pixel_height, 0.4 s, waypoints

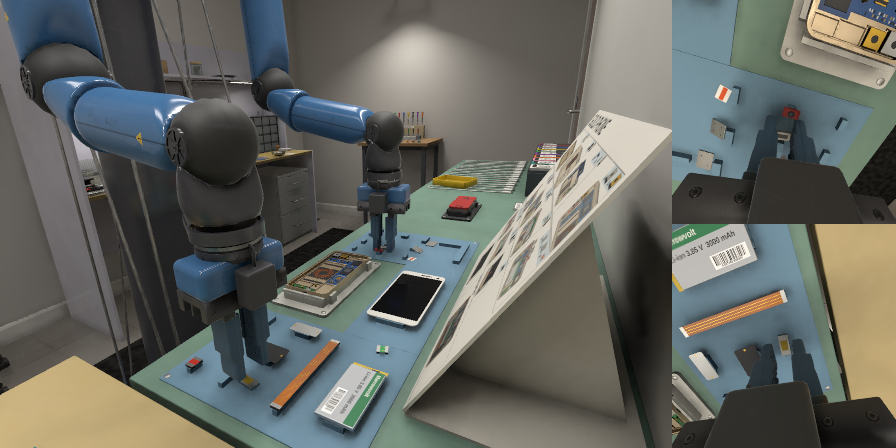R -107 248 324, 0 100 0, -63 0 -78, 20. L 87 269 693, 0 100 -1, -91 0 41, 17. Base. Camera 282, -1 30 95, 100 4 0

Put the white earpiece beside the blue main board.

R244356035 L380234036500502500496 B500500500
